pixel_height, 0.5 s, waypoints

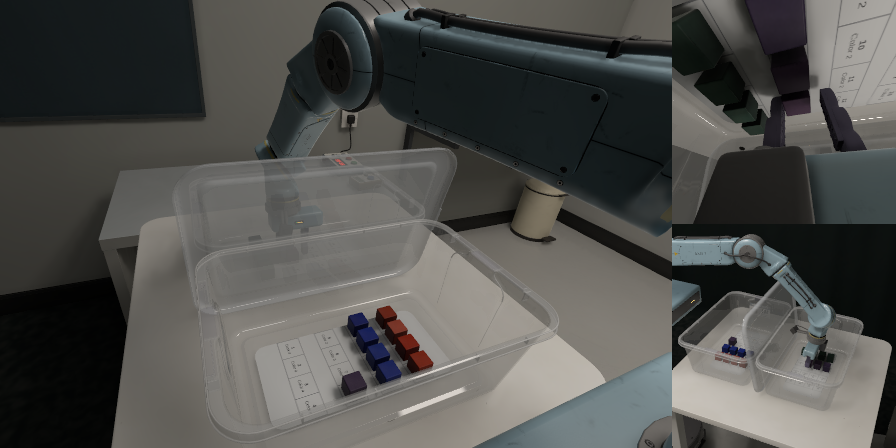R -81 410 603, 4 99 -10, 92 0 38, 36. Base. Camera 441, 3 49 87, 100 -6 0

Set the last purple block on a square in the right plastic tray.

R288169226497499499500
